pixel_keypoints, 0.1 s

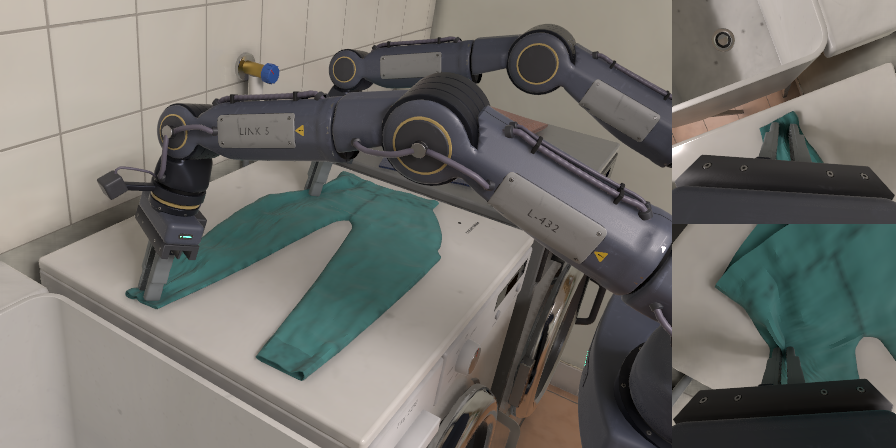R -41 -67 1175, -32 88 34, 49 46 -74, 7. L -249 84 858, -34 88 32, -52 -46 72, 15. Base. Camera 525, 10 -87 -48

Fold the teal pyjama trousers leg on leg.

R497357500474445498480452501 L338478500312589496319606501 B500500500
